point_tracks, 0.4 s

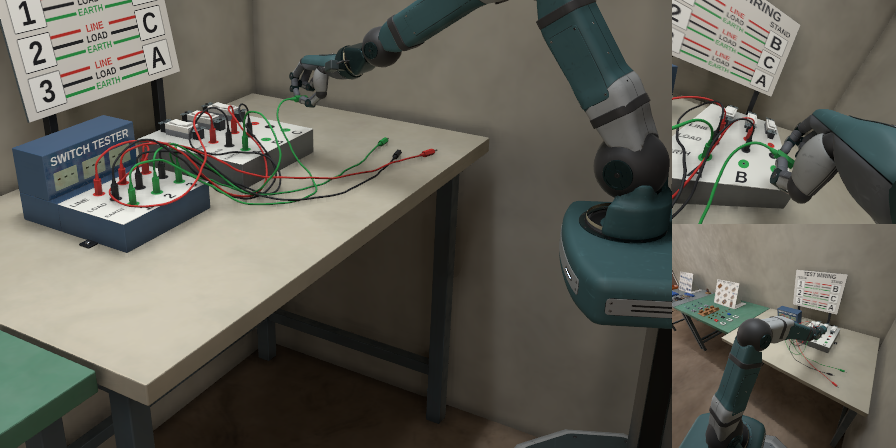R -77 -250 1771, -46 75 47, -51 -66 56, 0, tips 17 35 106, 19 57 108, 6 45 64. Base. Camera 667, -1 -90 -43
0: (323.9, 50.8, 1.715)
1: (299.8, 103.5, 1.765)
2: (294.9, 97.7, 1.777)
3: (0.017, 0.035, 0.106)
4: (0.019, 0.057, 0.108)
5: (0.006, 0.045, 0.064)
base: (0.000, 0.000, 0.000)

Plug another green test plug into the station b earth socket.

0: (317.9, 54.1, 1.721)
1: (281.0, 100.2, 1.758)
2: (278.2, 94.4, 1.771)
3: (0.020, 0.053, 0.095)
4: (0.022, 0.041, 0.097)
5: (0.006, 0.045, 0.063)
